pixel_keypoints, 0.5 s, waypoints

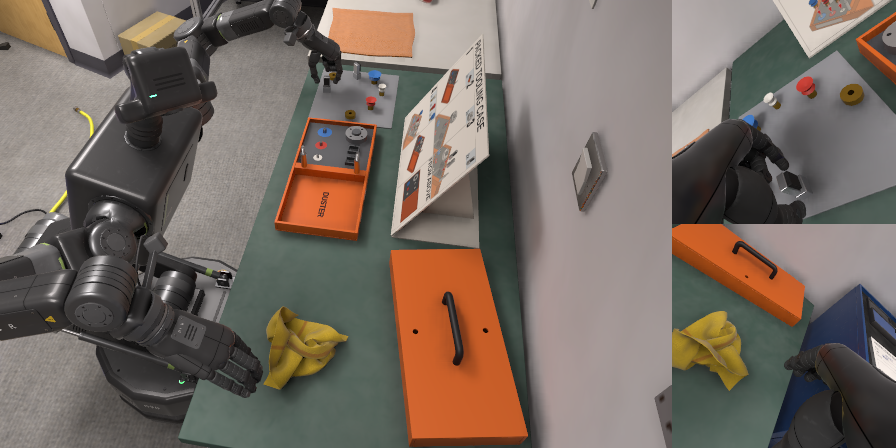R -178 211 752, 0 64 77, 99 13 -10, 96, tips 15 -12 123, 21 106 124, 4 106 125, -13 107 122, -28 104 102. L -27 -411 1414, 0 64 77, -100 -2 1, 22, tips 15 -21 125, 16 -72 126, 6 -44 75, -10 -40 66, -22 -39 60. Base. Camera 862, 0 -64 -77

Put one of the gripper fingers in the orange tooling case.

R366649500 L489225500486283500493283500t501476495i502523495m500500497r500499498l501500498 B500500500
